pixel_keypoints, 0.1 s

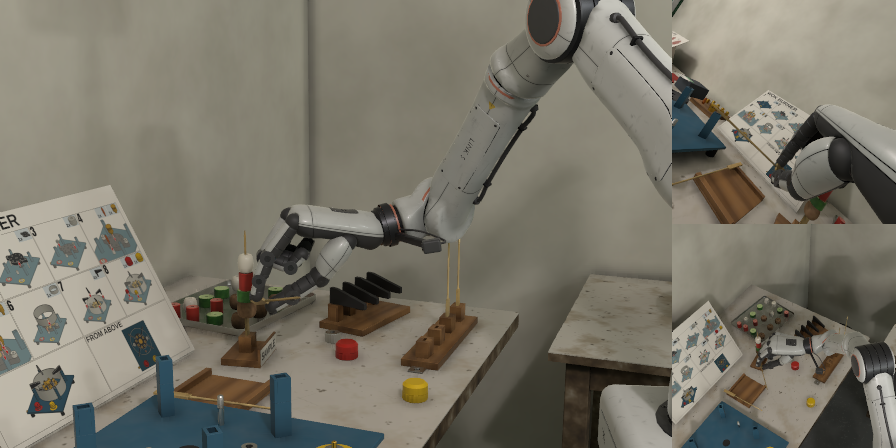R -99 104 1356, -62 79 2, -77 -60 -24, 0, tips 21 52 177, 23 81 178, 9 63 93, -14 60 82, -31 58 75. Base. Camera 522, 0 -98 -21

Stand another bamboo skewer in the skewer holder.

R497504508449603506438589508t501508497i501493498m500500500r500499500l500500500 B500500500
